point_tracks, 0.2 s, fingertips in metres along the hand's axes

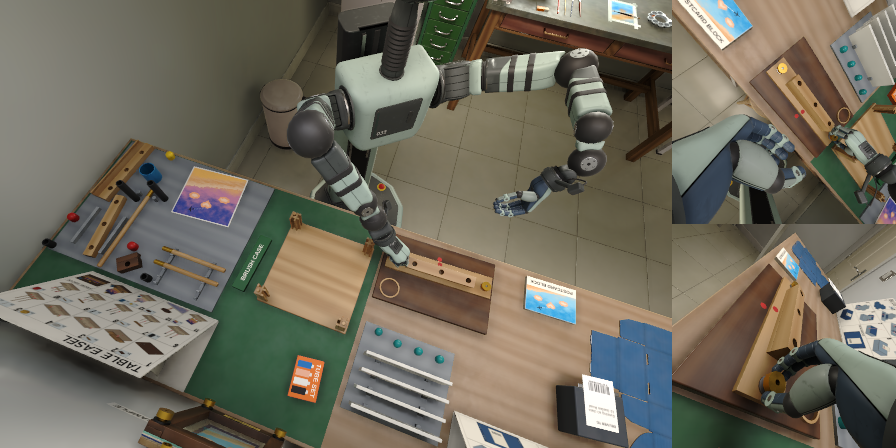R 176 100 968, -3 41 91, 81 54 -22, 21, tips 13 22 105, 20 55 106, 6 55 105, -8 34 56. L 423 -49 829, -97 12 21, -23 -67 -70, 20, tips 12 -23 105, 18 -55 105, 4 -55 105, -10 -56 102. Base. Camera 962, 3 -42 -91
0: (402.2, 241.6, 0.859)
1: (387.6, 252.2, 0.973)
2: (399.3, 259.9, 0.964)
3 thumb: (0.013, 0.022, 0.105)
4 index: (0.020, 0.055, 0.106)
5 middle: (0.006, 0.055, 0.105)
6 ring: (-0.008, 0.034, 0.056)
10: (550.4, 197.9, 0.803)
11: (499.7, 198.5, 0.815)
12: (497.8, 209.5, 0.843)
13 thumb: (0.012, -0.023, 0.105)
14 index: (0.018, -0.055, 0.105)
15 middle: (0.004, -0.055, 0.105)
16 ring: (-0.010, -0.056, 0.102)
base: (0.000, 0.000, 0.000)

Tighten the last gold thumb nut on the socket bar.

0: (402.1, 241.8, 0.860)
1: (390.1, 253.2, 0.973)
2: (396.6, 259.1, 0.965)
3 thumb: (0.013, 0.028, 0.103)
4 index: (0.020, 0.052, 0.105)
5 middle: (0.006, 0.054, 0.105)
6 ring: (-0.008, 0.034, 0.054)
10: (550.4, 198.0, 0.803)
11: (499.6, 198.6, 0.815)
12: (497.8, 209.5, 0.842)
14 index: (0.018, -0.056, 0.105)
15 middle: (0.003, -0.055, 0.105)
